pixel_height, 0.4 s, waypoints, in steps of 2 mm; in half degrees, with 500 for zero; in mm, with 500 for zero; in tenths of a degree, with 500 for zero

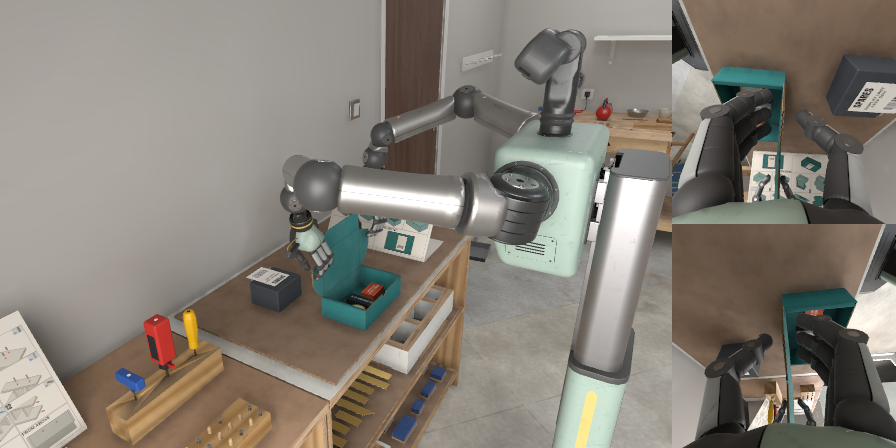R 75 644 1412, -14 97 -21, 83 0 -56, 27, tips 0 -23 145, 23 22 146, 0 22 146, -23 22 146. L -83 643 1170, 14 97 21, -85 0 53, 28, tips 0 24 145, 23 -22 147, 0 -22 147, -23 -22 147. Base. Camera 1654, -1 40 92, 100 3 0

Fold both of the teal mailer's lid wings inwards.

R365230504500500500497t500503500i500497500m500497500r500497500 L313267505500500500495t500496500i500504500m500505500r500504500 B500500500
